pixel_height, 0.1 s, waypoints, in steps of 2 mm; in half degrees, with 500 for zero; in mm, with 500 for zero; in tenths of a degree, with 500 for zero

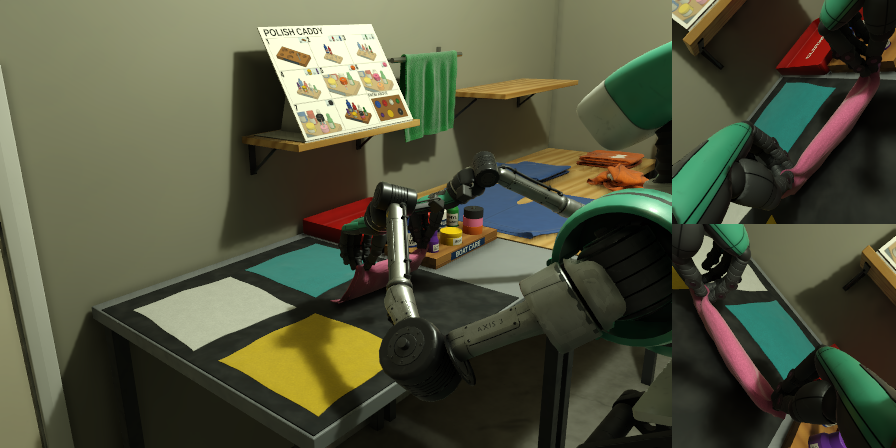R 180 467 1308, -12 99 12, -91 -16 39, 0, tips 15 43 125, 21 49 125, 6 51 127, -12 47 122, -28 49 109. L 48 468 1181, -12 98 13, 37 16 -92, 0, tips 15 -45 121, 20 -58 125, 4 -56 124, -12 -52 122, -28 -55 110. Base. Camera 1365, -1 30 95, 100 3 0

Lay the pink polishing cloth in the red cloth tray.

R414230461500500500500t504531485i498482492m499488494r500501500l500501500 L359252461500500500500t503482491i500514494m500505498l500500500 B499501500
